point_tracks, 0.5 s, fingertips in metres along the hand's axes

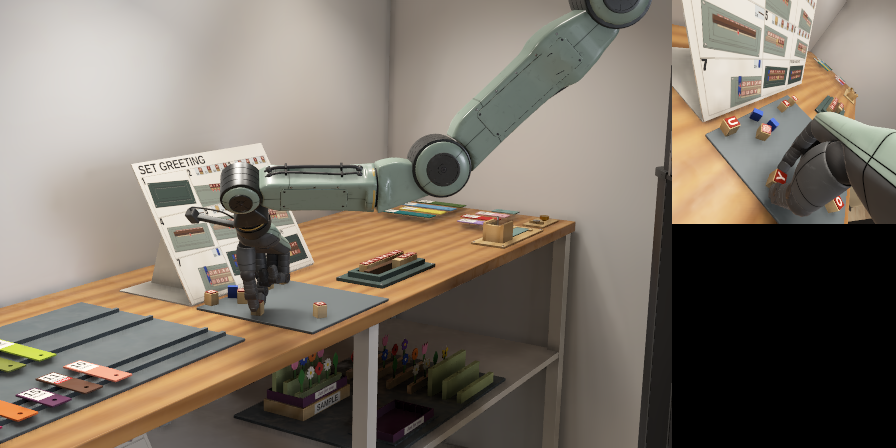R -145 140 1953, -1 98 20, 31 -18 93, 7, tips 20 37 149, 21 74 151, 8 53 90, -13 48 80. Base. Camera 1419, 1 -98 -20
0: (257.0, 234.9, 1.929)
1: (254.3, 299.6, 1.940)
2: (259.9, 295.9, 1.965)
3 thumb: (0.020, 0.037, 0.149)
4 index: (0.021, 0.074, 0.151)
5 middle: (0.008, 0.053, 0.090)
6 ring: (-0.013, 0.048, 0.080)
base: (0.000, 0.000, 0.000)

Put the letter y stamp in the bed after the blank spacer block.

0: (257.0, 231.9, 1.928)
1: (255.0, 296.1, 1.942)
2: (259.1, 293.4, 1.961)
3 thumb: (0.020, 0.043, 0.146)
4 index: (0.022, 0.066, 0.148)
5 middle: (0.008, 0.053, 0.083)
6 ring: (-0.013, 0.048, 0.073)
base: (0.000, 0.000, -0.001)
